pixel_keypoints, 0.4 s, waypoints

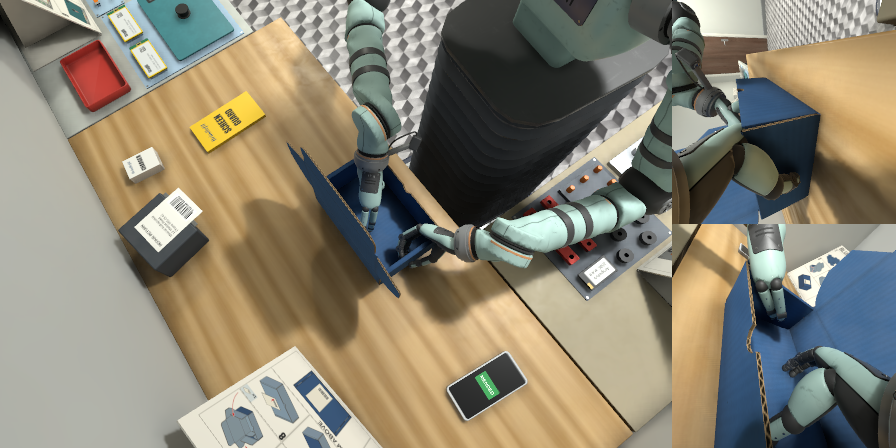R 74 -32 882, 5 33 94, -19 93 -31, 75, tips 12 -4 104, 18 83 105, 3 84 104. L 143 67 824, -55 64 54, 57 76 -32, 12, tips 12 -27 103, 14 -51 103, 4 -52 104. Base. Camera 841, -5 -32 -95

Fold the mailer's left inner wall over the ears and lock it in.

R535444514537450511530507515t501501500i500499500m501498501 L613493478576557492568542489t499500500i500501500m500500500 B500500500
